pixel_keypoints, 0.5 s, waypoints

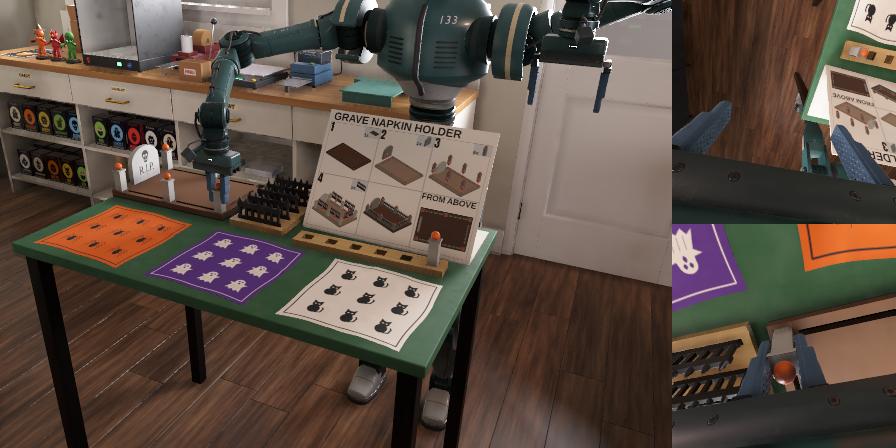R -293 -67 1492, -3 90 43, -91 -20 37, 25. L 440 -236 1152, -2 91 42, -90 -20 38, 110. Base. Camera 634, 2 -91 -42

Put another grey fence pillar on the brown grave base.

R380392501393464499372457503 L737221500 B500500500
